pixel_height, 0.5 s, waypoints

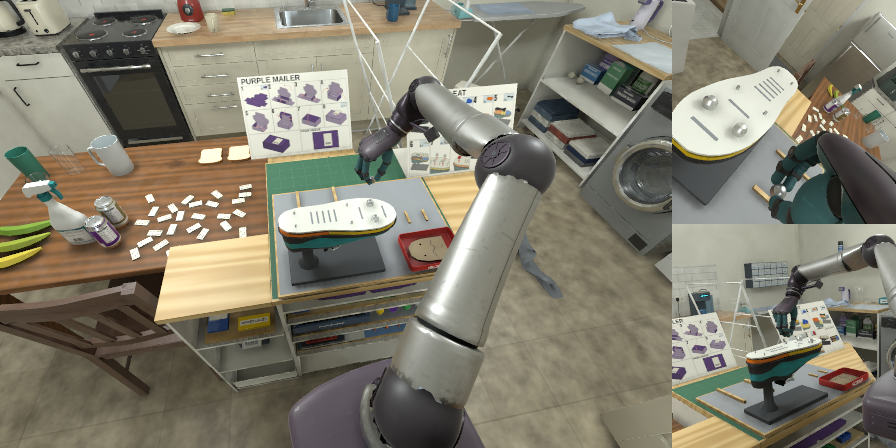R 100 542 634, 0 100 0, -95 0 -31, 10, tips 15 34 124, 24 59 125, 6 60 125, -10 43 56, -22 41 51. Base. Camera 770, 0 76 65, 100 0 0

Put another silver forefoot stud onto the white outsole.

R348192254500408500490t500510497i499496499m500494498r500500500l500500500 B500500500
